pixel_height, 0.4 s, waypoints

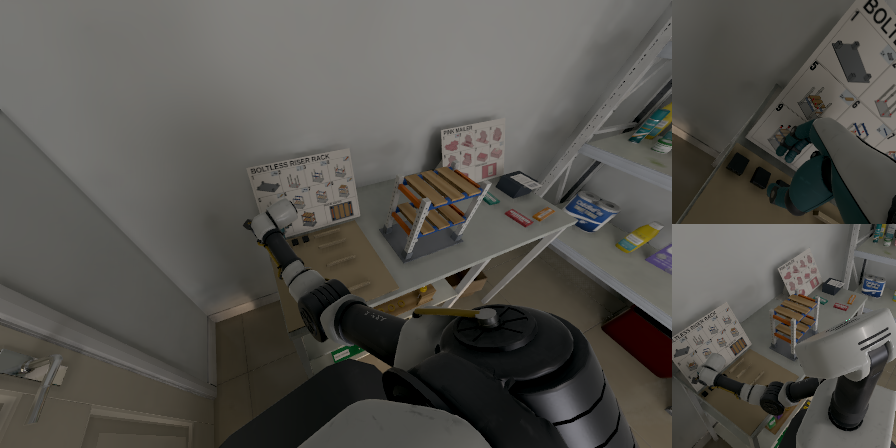R -206 635 568, 0 100 0, -37 0 93, 35, tips 15 22 124, 23 72 125, 6 71 125, -10 40 66, -21 39 59. Base. Camera 712, 0 71 70, 100 0 0

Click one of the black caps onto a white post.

R283241032500499500501t500500500i500500500m500500500r500500499l500500500 B500500500
